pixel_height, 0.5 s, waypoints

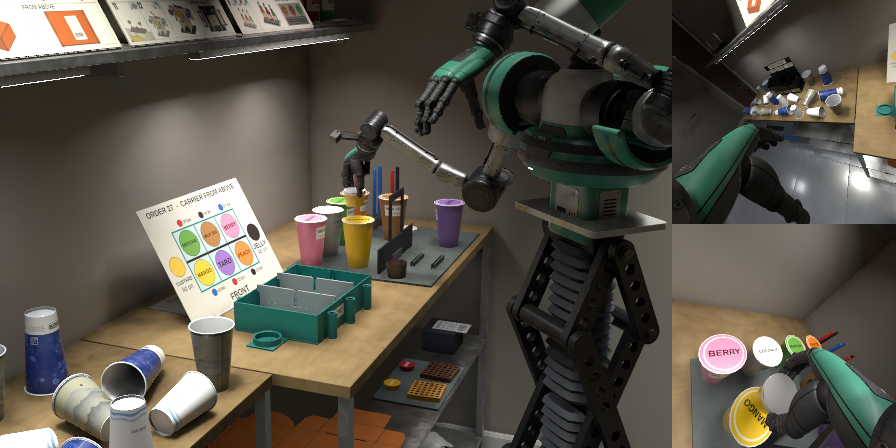R 47 531 2321, 1 100 1, -36 -1 93, 54, tips 15 12 124, 24 81 125, 6 81 125, -10 42 56, -22 42 51. L 196 225 1477, 0 100 0, 93 0 37, 96, tips 15 12 123, 21 -106 124, 4 -106 125, -13 -107 122, -28 -104 102. Base. Camera 754, 0 26 97, 100 1 0

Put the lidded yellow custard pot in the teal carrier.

R328209214499459499486t502522497i499488498m501489497r500500500l500500500 L450124530 B500500500
